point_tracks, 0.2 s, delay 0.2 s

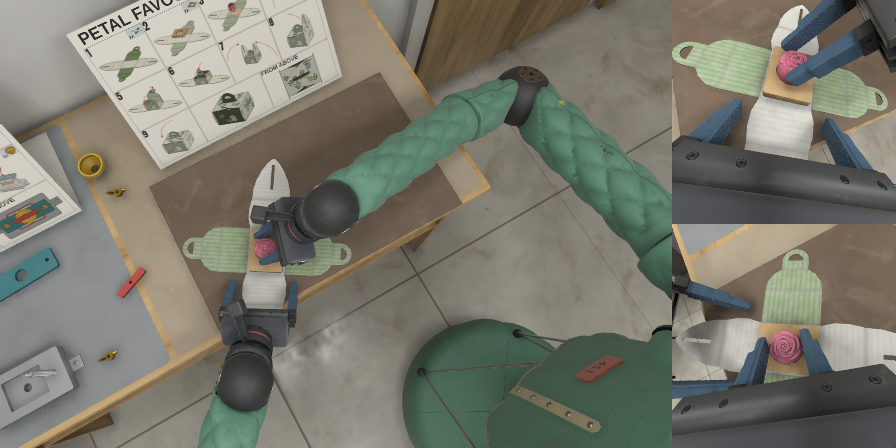R -134 44 954, -60 33 73, -24 -94 23, 40. L -136 121 958, 2 -59 81, 100 3 0, 102. Camera 1781, 0 -24 -97
0: (298.5, 225.8, 0.867)
1: (266.3, 262.1, 0.947)
2: (259.7, 231.2, 0.961)
10: (252.7, 337.0, 0.861)
11: (294.8, 288.6, 0.958)
12: (229.8, 286.5, 0.958)

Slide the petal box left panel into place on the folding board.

0: (298.5, 225.8, 0.867)
1: (267.5, 267.9, 0.945)
2: (258.4, 225.7, 0.964)
10: (252.8, 337.1, 0.862)
11: (287.5, 288.5, 0.959)
12: (237.4, 286.8, 0.959)
